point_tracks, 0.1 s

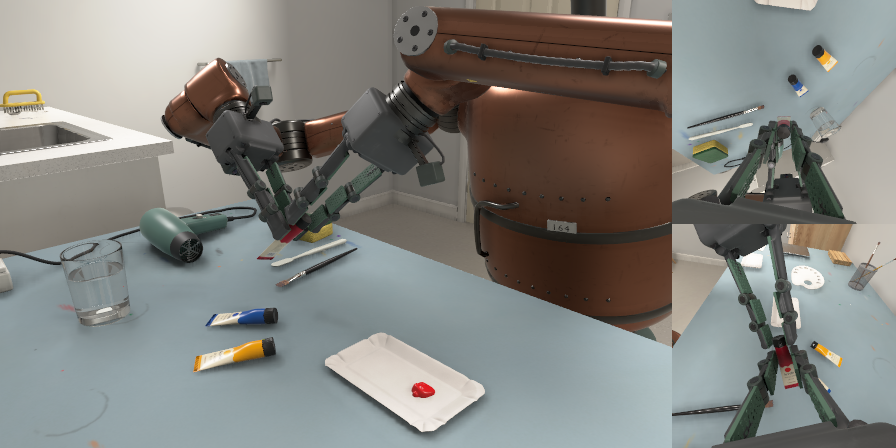R -69 -1 712, 44 81 -39, -61 -5 -79, 24. L -35 -16 687, -64 62 45, -72 -29 -63, 28. Camera 348, -4 -94 -33
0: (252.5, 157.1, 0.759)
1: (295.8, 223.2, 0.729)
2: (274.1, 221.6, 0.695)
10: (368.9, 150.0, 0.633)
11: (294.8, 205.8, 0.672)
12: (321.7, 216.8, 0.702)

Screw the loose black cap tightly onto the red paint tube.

0: (252.4, 157.2, 0.759)
1: (295.3, 223.3, 0.729)
2: (274.3, 221.7, 0.695)
10: (368.7, 149.8, 0.633)
11: (297.8, 206.9, 0.675)
12: (318.6, 215.4, 0.698)
